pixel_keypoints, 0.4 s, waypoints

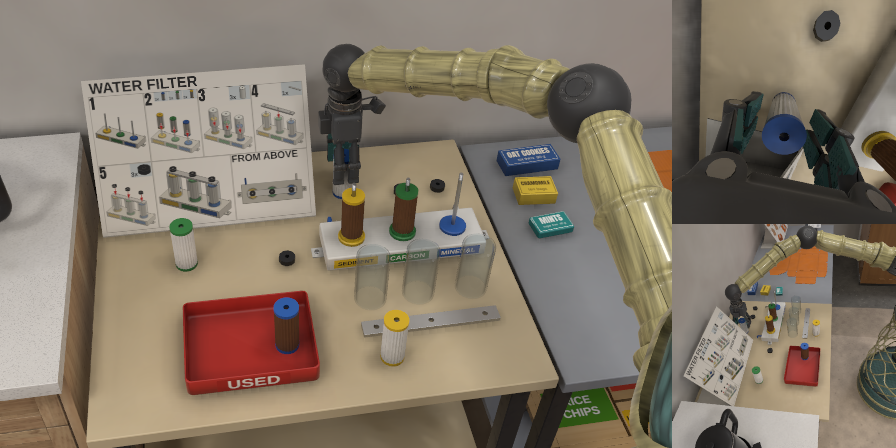R 14 -120 1643, -2 72 69, 16 69 -71, 63. Camera 1132, 2 -72 -70

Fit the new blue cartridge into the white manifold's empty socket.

R507339500503400493508423508
